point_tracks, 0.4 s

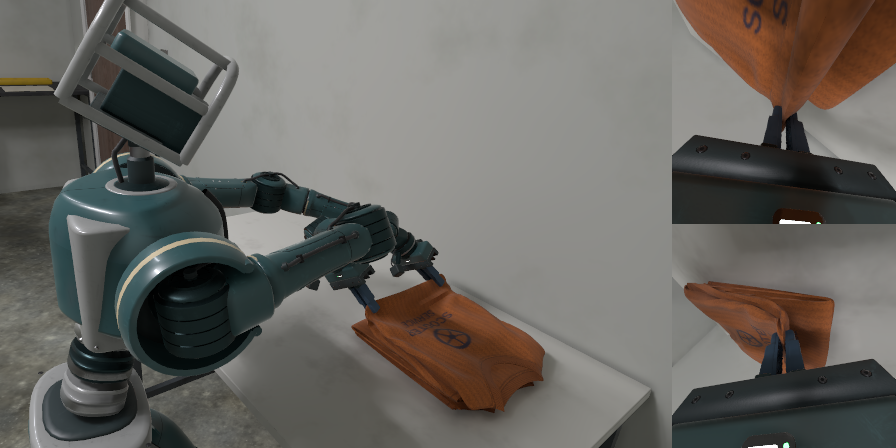R 81 189 1157, 55 82 18, -59 23 78, 7. L 259 148 1304, 66 68 32, -59 21 78, 8. Base. Camera 1491, 8 -93 -37
0: (341.9, 263.9, 1.136)
1: (374.5, 305.4, 1.147)
2: (367.0, 306.6, 1.168)
10: (407.1, 249.5, 1.266)
11: (431.9, 281.1, 1.315)
12: (439.9, 279.8, 1.293)
base: (0.000, 0.000, 0.000)

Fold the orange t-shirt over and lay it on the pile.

0: (347.9, 267.4, 1.122)
1: (380.5, 309.5, 1.134)
2: (373.1, 310.5, 1.154)
10: (412.9, 252.3, 1.252)
11: (438.3, 284.0, 1.299)
12: (445.4, 283.0, 1.280)
base: (-0.003, 0.019, 0.000)
